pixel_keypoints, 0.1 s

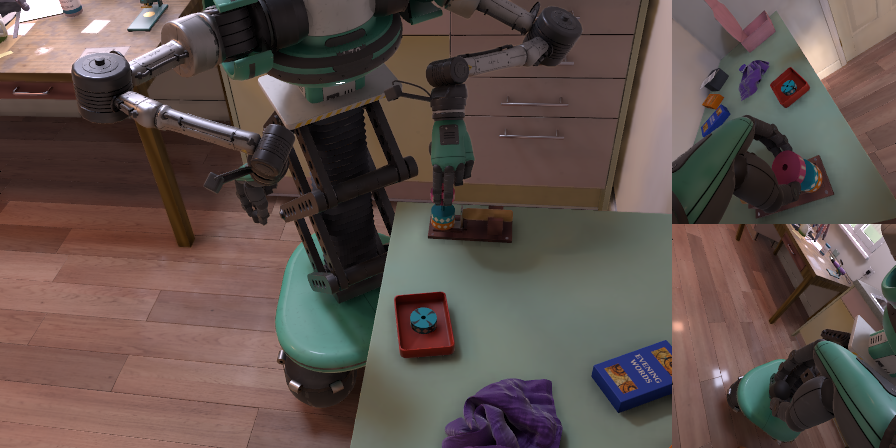R -141 -19 1319, 11 74 66, -51 -53 68, 18, tips 15 31 124, 24 64 124, 6 63 124, -11 43 56, -22 42 51. L 202 -64 1379, 9 74 66, 4 -67 74, 36, tips 15 -21 124, 24 -72 125, 6 -73 125, -10 -43 56, -22 -42 51. Base. Camera 993, -10 -74 -67

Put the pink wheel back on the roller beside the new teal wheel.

R409405500425488504420478496t502520493i498490497m500491496r500500500l501499501 L605375502603441498605462506t501484497i499508499m500508497r500500501l500500500
